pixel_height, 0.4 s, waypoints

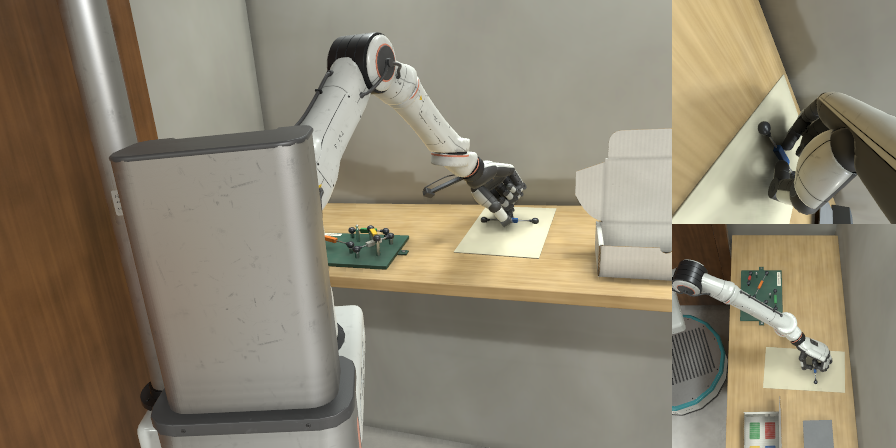R 412 490 1358, 53 82 -19, 38 -3 93, 8, tips 24 45 154, 25 88 157, 9 62 105, -14 57 94, -31 55 84. Camera 496, -3 31 95, 99 11 0

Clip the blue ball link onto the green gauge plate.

R512220006499501500493t500505500i500495500m500500500r500501499l500500500
